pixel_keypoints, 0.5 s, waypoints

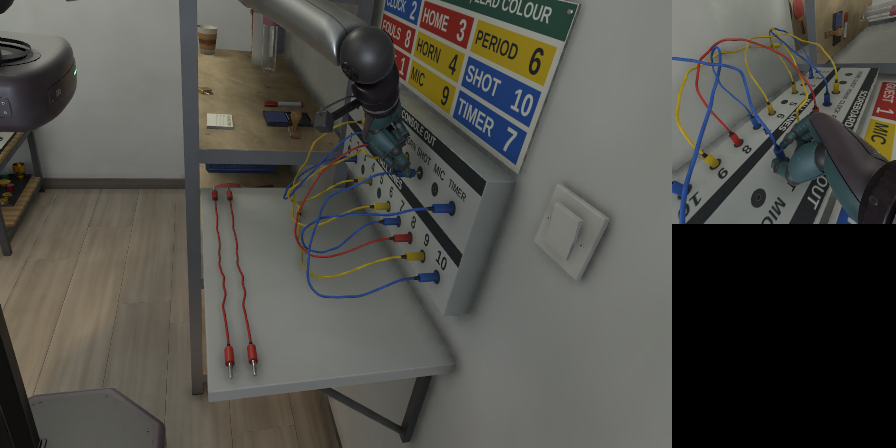R 118 -97 845, 58 74 35, -31 -19 93, 9, tips 17 31 124, 15 64 125, 7 45 64, -10 42 57, -22 41 51. Base. Camera 607, 13 -85 -51

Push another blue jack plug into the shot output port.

R516334493559418490550415496t499498500i500501500m499499508r500498508l501498508 B500500500
